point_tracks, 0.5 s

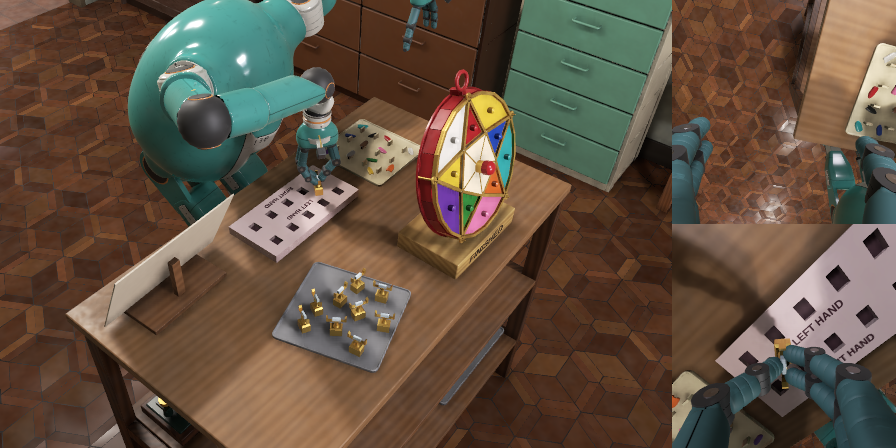R -41 -109 1565, -1 73 68, -98 12 -14, 0, tips 0 -9 145, 12 8 146, -12 8 146. L 218 -501 1823, -1 73 68, -50 59 -64, 126, tips 0 75 145, 12 -74 147, -12 -74 147. Base. Camera 1090, 2 -73 -68
0: (316.3, 130.8, 1.483)
1: (321.1, 174.0, 1.566)
2: (312.3, 175.0, 1.563)
3: (0.000, -0.009, 0.145)
4: (0.012, 0.008, 0.146)
5: (-0.012, 0.008, 0.146)
10: (422.3, -11.5, 1.741)
11: (405.9, 44.2, 1.776)
12: (429.4, 21.3, 1.870)
13: (0.000, 0.075, 0.145)
14: (0.012, -0.074, 0.147)
15: (-0.012, -0.074, 0.147)
base: (0.000, 0.000, 0.000)

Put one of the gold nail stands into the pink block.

0: (315.4, 115.4, 1.542)
1: (318.6, 156.1, 1.630)
2: (312.6, 160.0, 1.619)
3: (0.000, -0.001, 0.142)
4: (0.012, 0.001, 0.144)
5: (-0.012, 0.001, 0.144)
10: (422.3, -11.4, 1.742)
11: (405.8, 44.3, 1.777)
12: (429.4, 21.5, 1.870)
